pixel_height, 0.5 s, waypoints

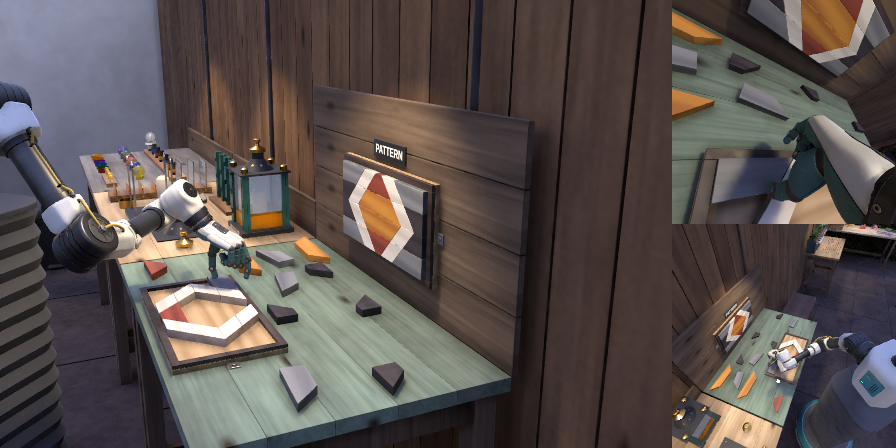R -264 562 1563, 2 100 -1, 99 -2 -11, 42, tips 15 7 124, 15 86 126, 6 43 74, -10 41 64, -22 39 59. Base. Camera 622, 0 27 96, 100 1 0

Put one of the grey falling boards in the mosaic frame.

R282267051502464500499t500500500i500500500m500500500r500500502l500500500 B500500500
